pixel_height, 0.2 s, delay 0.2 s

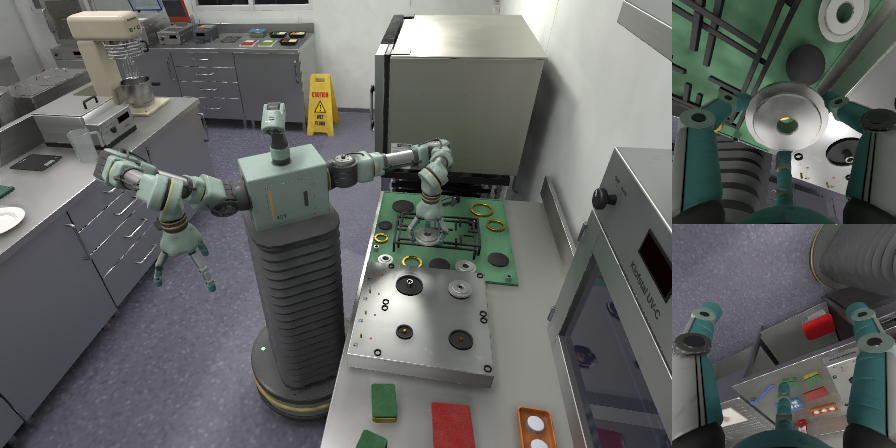R -402 728 790, 0 100 0, 94 0 35, 142, tips 0 -82 147, 71 41 147, -71 41 147. L 277 937 1171, 0 100 1, 75 1 -67, 87, tips 0 55 147, 43 -24 147, -45 -24 147. Base. Camera 1080, -3 60 80, 100 5 0

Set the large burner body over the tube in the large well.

R191272352500500500500 L416254145500500500485t500488499i486507498m517511497 B500500500
